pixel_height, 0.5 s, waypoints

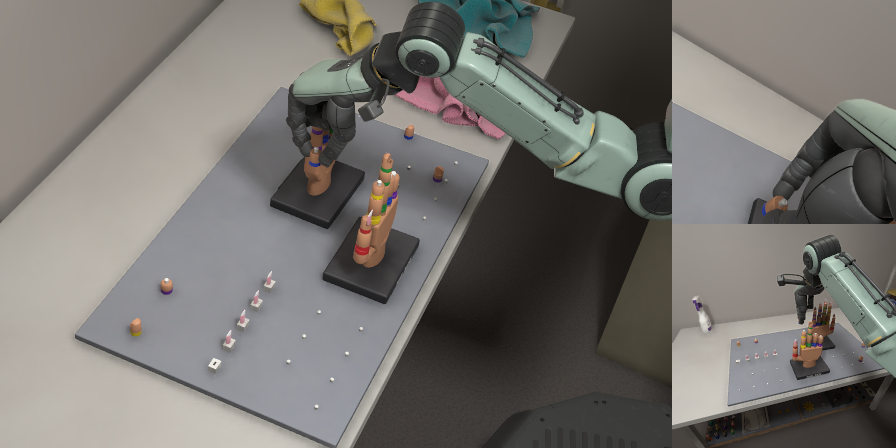R 76 969 1160, -1 100 0, -82 0 58, 1, tips 19 43 148, 21 72 150, 8 54 76, -13 51 67. Base. Camera 1154, 7 69 72, 99 -10 0

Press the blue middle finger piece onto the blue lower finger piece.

R384135228500477499499t502514496i502487496m500499500r500500500 B500500500
